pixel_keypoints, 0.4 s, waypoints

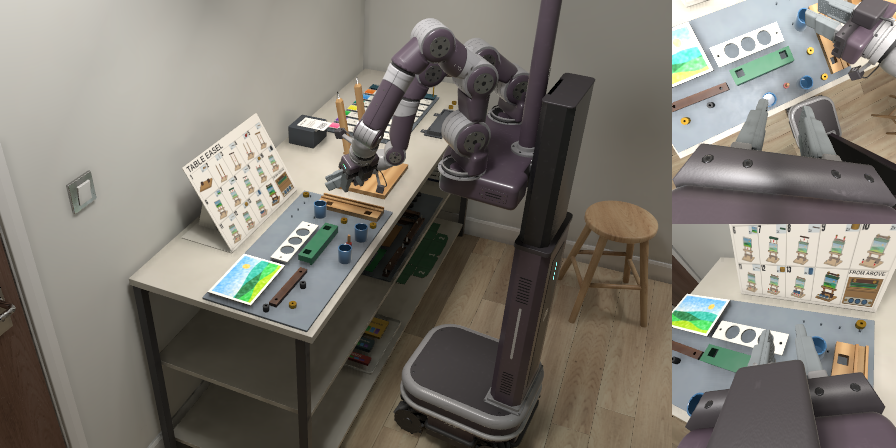R -17 -129 2249, -88 39 27, 2 -55 84, 30. L 46 -114 2010, -17 52 84, 85 -35 39, 40. Base. Camera 2112, 0 -83 -56

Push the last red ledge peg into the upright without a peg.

R528413501493443500494431500 L524398501524433501506442501 B495517562
